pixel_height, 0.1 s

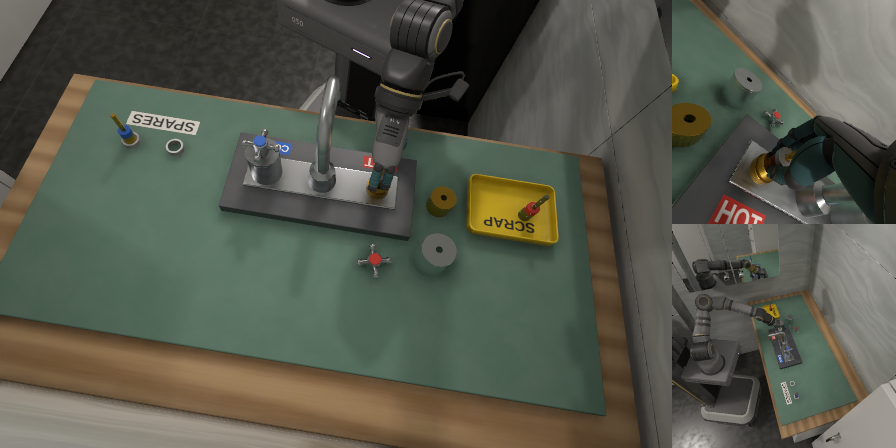R 101 536 307, -1 100 -3, -32 -4 -95, 13, tips 12 25 104, 20 50 106, 4 51 105. Base. Camera 616, 5 92 39, 100 -5 0

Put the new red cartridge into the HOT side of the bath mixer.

R380177077500500500488t501509497i499496498m500496498 B500500500
